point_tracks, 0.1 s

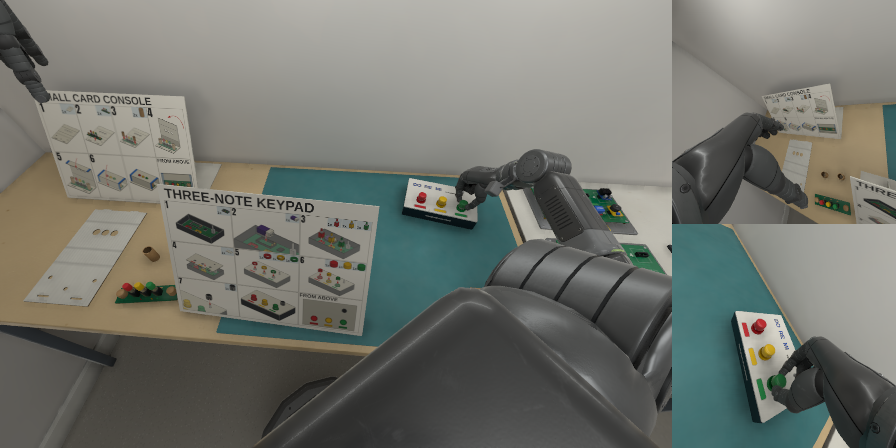R 352 -61 773, 0 60 80, -48 -70 53, 8, tips 16 30 124, 15 61 125, 7 45 63, -10 42 56, -22 42 51. L -401 -201 376, -1 61 80, 57 65 -49, 96, tips 15 12 123, 21 -106 124, 4 -106 125, -13 -107 122, -28 -104 102. Base. Head -35 52. Camera 644, 0 -61 -79
0: (481.4, 167.4, 0.678)
1: (466.9, 204.2, 0.766)
2: (459.4, 197.4, 0.781)
3: (0.016, 0.030, 0.124)
4: (0.015, 0.061, 0.125)
5: (0.007, 0.045, 0.063)
6: (-0.010, 0.042, 0.056)
7: (-0.022, 0.042, 0.051)
10: (-66.9, -51.7, 0.280)
11: (37.0, 91.0, 0.347)
12: (32.7, 56.9, 0.404)
13: (0.015, 0.012, 0.123)
14: (0.021, -0.106, 0.124)
15: (0.004, -0.106, 0.125)
16: (-0.013, -0.107, 0.122)
17: (-0.028, -0.104, 0.102)
base: (0.000, 0.000, 0.000)
head: (-0.612, 0.912)

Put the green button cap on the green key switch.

0: (481.3, 168.2, 0.679)
1: (465.7, 203.8, 0.770)
2: (460.4, 199.0, 0.780)
3: (0.017, 0.043, 0.120)
4: (0.017, 0.049, 0.122)
6: (-0.010, 0.042, 0.057)
7: (-0.021, 0.041, 0.051)
10: (-66.6, -51.8, 0.280)
11: (37.1, 90.9, 0.347)
12: (32.8, 56.8, 0.404)
